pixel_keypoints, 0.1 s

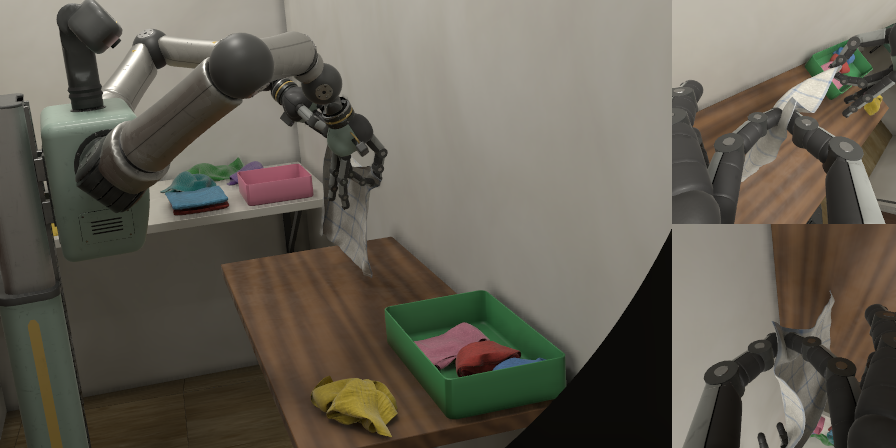R 72 -95 1845, 42 71 56, -82 56 -9, 0, tips 0 -9 146, 23 78 145, 0 8 148, -23 89 140. L -6 -200 2019, 68 62 -40, -48 -4 -88, 0, tips 0 7 145, 23 -78 145, 0 -7 149, -23 -88 141. Base. Camera 686, -9 -96 -27

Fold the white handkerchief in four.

R510351500539418497531426497t500510496i500500500m500484493r500500500 L462324504495367502501368501t500491496i500499500m500518491r500499500 B500500500
